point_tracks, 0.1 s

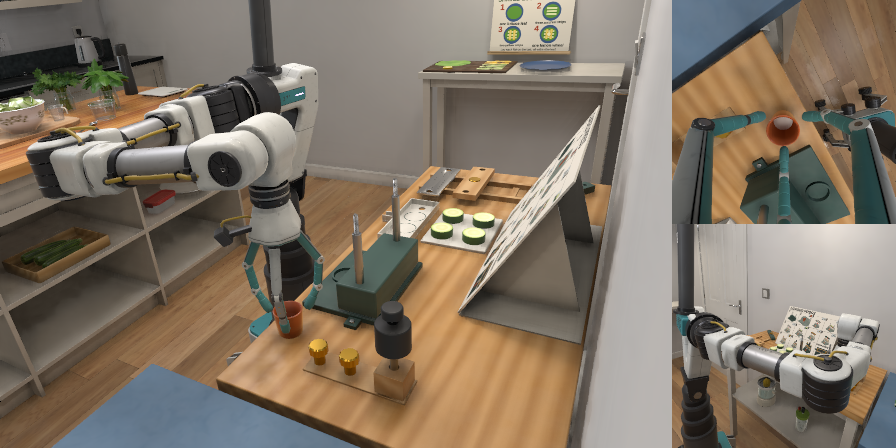R -81 146 839, 8 89 44, -1 -45 90, 64, tips 0 -38 199, 33 19 199, -33 19 199. Base. Camera 539, -8 -89 -44
0: (277.1, 248.2, 0.786)
1: (284.4, 326.5, 0.802)
2: (288.1, 296.3, 0.876)
3: (0.000, -0.038, 0.199)
4: (0.033, 0.019, 0.199)
5: (-0.033, 0.019, 0.199)
base: (0.000, 0.000, 0.000)

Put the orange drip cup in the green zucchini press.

0: (277.3, 249.3, 0.787)
1: (284.7, 327.6, 0.802)
2: (288.4, 297.2, 0.878)
3: (0.000, -0.039, 0.200)
5: (-0.033, 0.020, 0.199)
